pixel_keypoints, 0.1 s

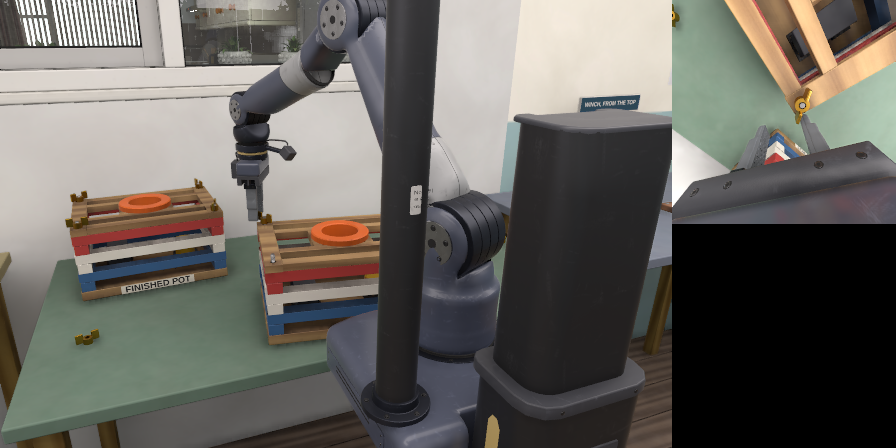R -176 -28 1136, 0 94 34, -6 34 -94, 46. Base. Camera 549, 0 -94 -34

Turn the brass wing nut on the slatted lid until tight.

R426398514431470511426483517 B500500500
